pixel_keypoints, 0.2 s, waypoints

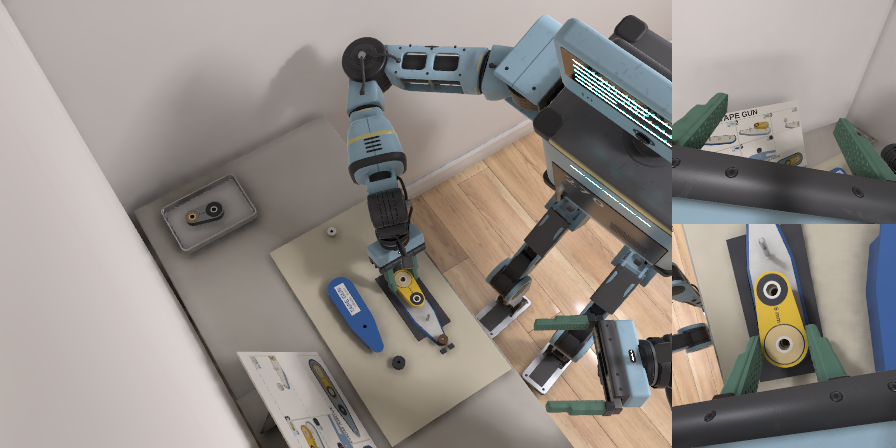R 144 118 1509, 21 72 67, -85 47 -23, 44. L 298 196 979, -100 3 8, 2 -83 55, 110. Base. Camera 1444, -2 -46 -89

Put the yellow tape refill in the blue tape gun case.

R557524503576573502555591504 L798705500 B500500500
